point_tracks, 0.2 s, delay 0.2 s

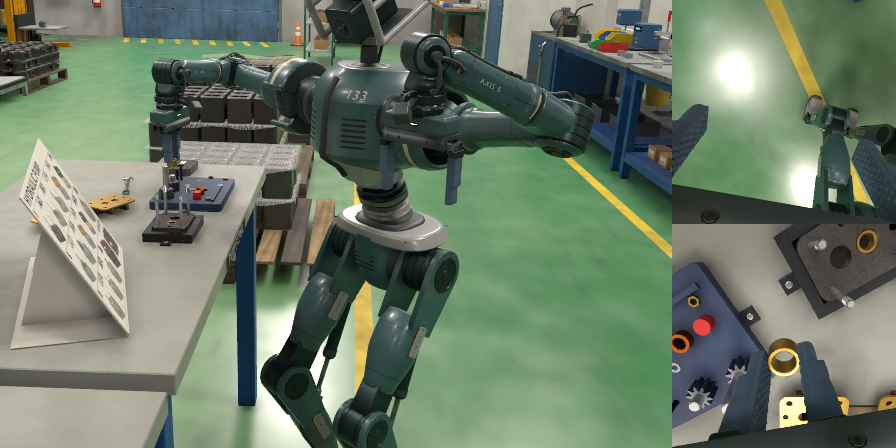R -408 -168 1843, -3 94 33, -32 30 -90, 22. L 130 -55 1168, -2 95 32, -76 -22 61, 110. Base. Camera 623, 3 -94 -33
0: (168.7, 107.5, 1.804)
1: (175.4, 153.7, 1.862)
2: (166.5, 157.5, 1.824)
10: (421.4, 112.1, 1.129)
11: (384.1, 180.2, 1.208)
12: (452.7, 196.1, 1.128)
base: (0.000, 0.000, 0.000)

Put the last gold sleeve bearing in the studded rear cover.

0: (169.6, 123.2, 1.737)
1: (174.0, 171.7, 1.786)
2: (169.9, 173.7, 1.768)
10: (421.4, 112.3, 1.129)
11: (384.1, 180.4, 1.207)
12: (452.7, 196.3, 1.128)
